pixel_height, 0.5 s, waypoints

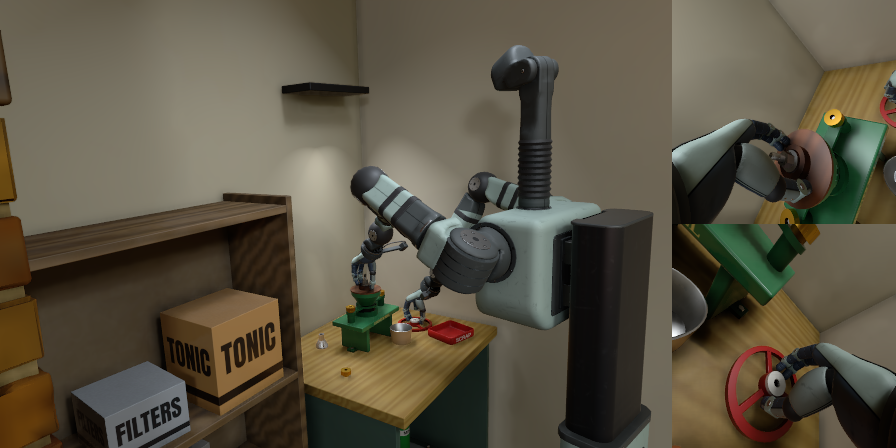R 233 619 1522, 1 100 0, -66 0 75, 35, tips 12 16 105, 20 65 105, 5 63 105, -9 36 48. L 67 455 1418, -2 100 -1, 54 0 -84, 52, tips 12 -7 104, 20 -71 105, 6 -72 105, -8 -34 55. Base. Camera 639, -1 18 98, 100 5 0

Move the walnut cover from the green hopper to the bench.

R414310050500500500511t500494500i500504500m500506500r500498508 L364283185500500500501t500500500i500500500m500500500r500500499 B500500500
